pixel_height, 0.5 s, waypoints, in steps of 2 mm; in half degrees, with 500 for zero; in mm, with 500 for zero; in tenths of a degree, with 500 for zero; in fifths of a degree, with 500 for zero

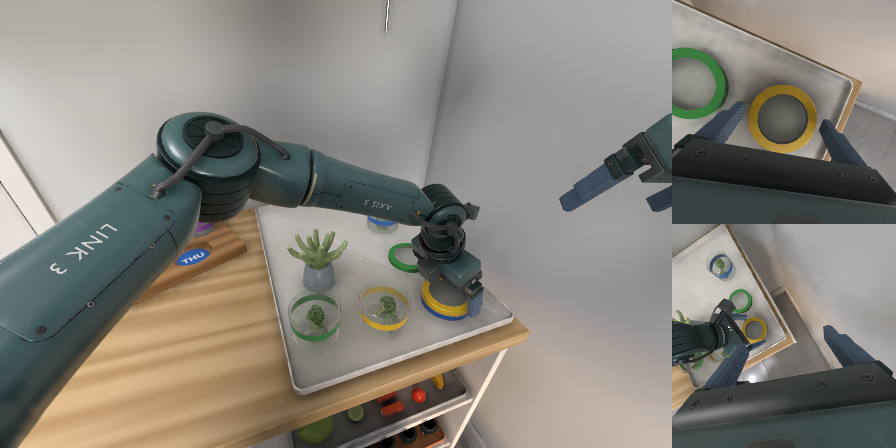R 349 168 313, -3 85 53, 100 2 3, 105. L 215 400 391, 33 93 18, 47 0 -88, 105. Base. Head 12 33. Camera 1279, 0 54 84, 100 0 0

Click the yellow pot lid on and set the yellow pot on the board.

R616199555 L447290437500500500477 B500500500
